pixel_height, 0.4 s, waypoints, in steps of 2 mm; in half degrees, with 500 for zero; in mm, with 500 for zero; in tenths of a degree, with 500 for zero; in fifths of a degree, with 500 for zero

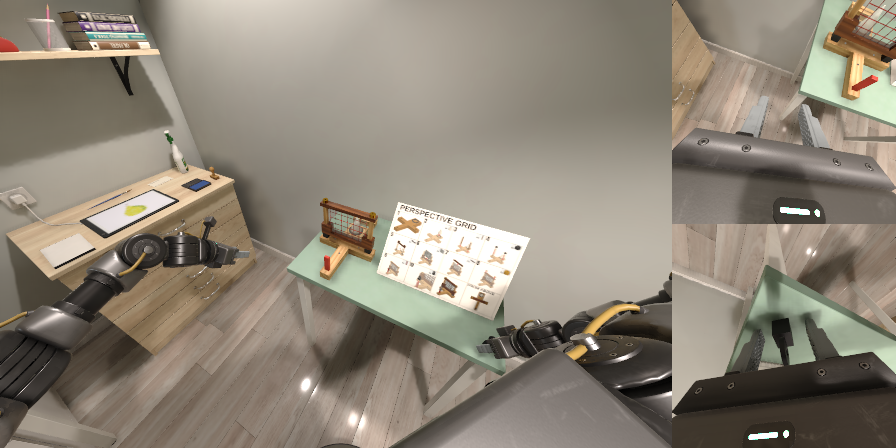R 474 724 296, -7 94 33, -98 0 -21, 58. L -322 543 518, 27 70 66, 93 -1 -37, 43. Base. Head -23 39. Camera 1521, 0 63 78, 100 0 0

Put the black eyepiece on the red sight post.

R490345398500500500463 L238251489 B500500500
